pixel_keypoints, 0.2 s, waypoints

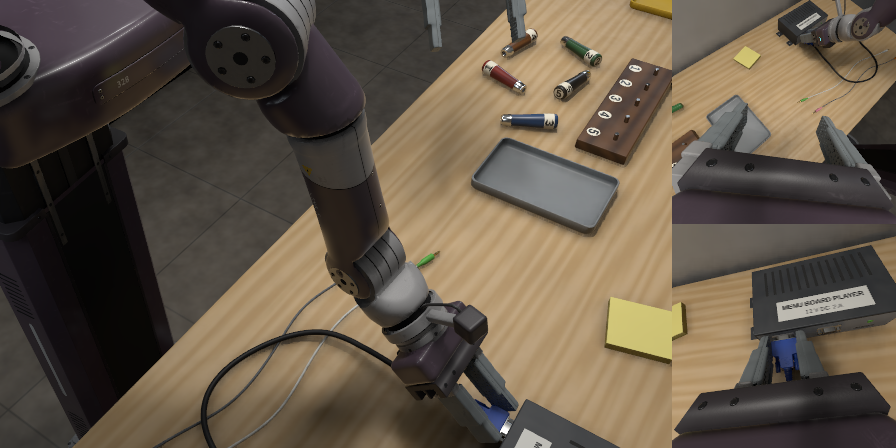R 168 205 769, 62 76 19, -55 60 -58, 33. L 176 -236 902, 12 99 5, -99 12 -4, 94. Camera 733, 0 -70 -71

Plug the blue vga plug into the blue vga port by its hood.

R587658502658771488650792513 L627107501592225501682210500
